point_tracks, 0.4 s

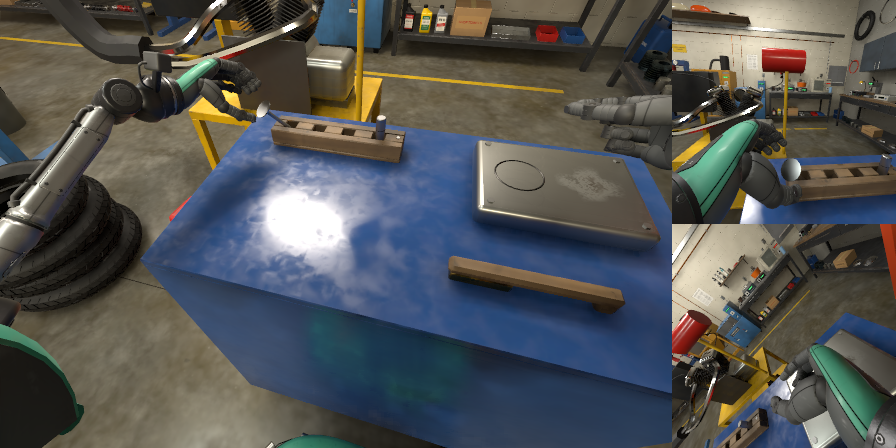R 317 -150 404, -67 -36 65, 74 -33 58, 14, tips 15 26 124, 15 68 126, 7 43 74, -10 40 66, -22 39 60. L -161 -237 600, 74 21 64, -2 95 -30, 60, tips 15 -9 124, 21 -84 125, 4 -84 125, -13 -85 122, -28 -87 109. Camera 414, -3 -65 -76
0: (719.4, 119.4, 0.326)
1: (578.5, 107.7, 0.394)
2: (586.1, 104.6, 0.414)
3: (0.015, 0.026, 0.124)
4: (0.015, 0.068, 0.126)
5: (0.007, 0.043, 0.074)
6: (-0.010, 0.040, 0.066)
7: (-0.022, 0.039, 0.060)
10: (184.7, 65.0, 0.524)
11: (248.4, 116.4, 0.588)
12: (252.5, 81.3, 0.612)
13: (0.015, -0.009, 0.124)
14: (0.021, -0.084, 0.125)
15: (0.004, -0.084, 0.125)
16: (-0.013, -0.085, 0.122)
17: (-0.028, -0.087, 0.109)

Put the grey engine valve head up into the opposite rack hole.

0: (719.2, 119.5, 0.326)
1: (578.5, 107.8, 0.394)
2: (586.0, 104.7, 0.414)
4: (0.015, 0.067, 0.126)
7: (-0.021, 0.039, 0.060)
10: (202.5, 79.2, 0.551)
11: (261.7, 124.9, 0.617)
12: (264.8, 94.7, 0.638)
13: (0.015, -0.016, 0.124)
14: (0.021, -0.081, 0.125)
15: (0.004, -0.080, 0.125)
16: (-0.013, -0.080, 0.122)
17: (-0.028, -0.082, 0.109)
